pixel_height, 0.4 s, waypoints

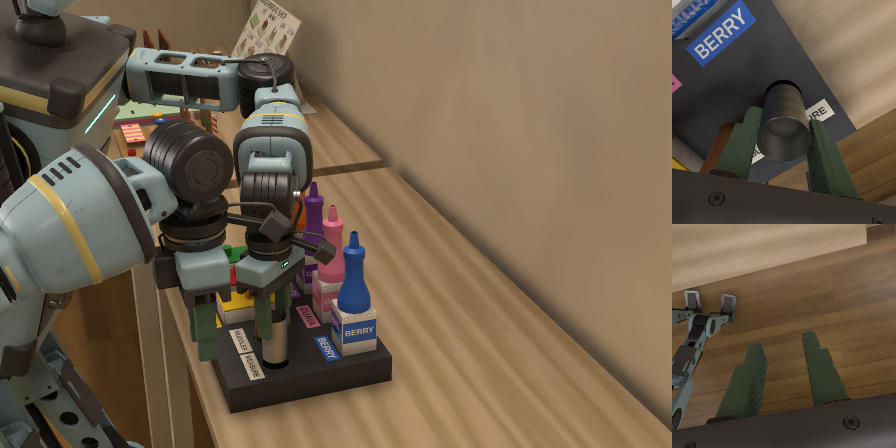R -147 537 836, 0 100 0, 32 0 -95, 31. L -96 715 1156, 1 100 1, -51 1 -86, 36. Base. Camera 829, 0 43 90, 100 1 0

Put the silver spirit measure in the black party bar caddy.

L273328104499500500496 B500500500
